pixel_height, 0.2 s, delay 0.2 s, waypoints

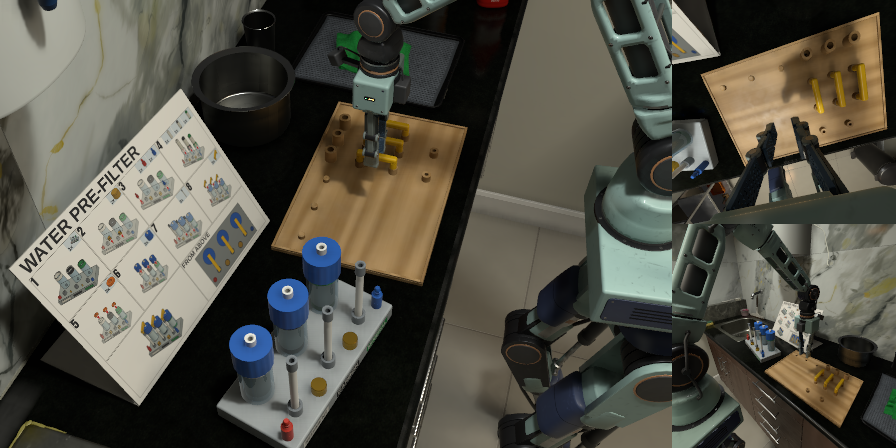R 71 941 995, 0 100 0, 33 0 94, 28. Base. Camera 1082, 0 75 66, 100 0 0

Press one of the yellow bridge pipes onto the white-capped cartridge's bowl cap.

R376139115501503500500 B500501500
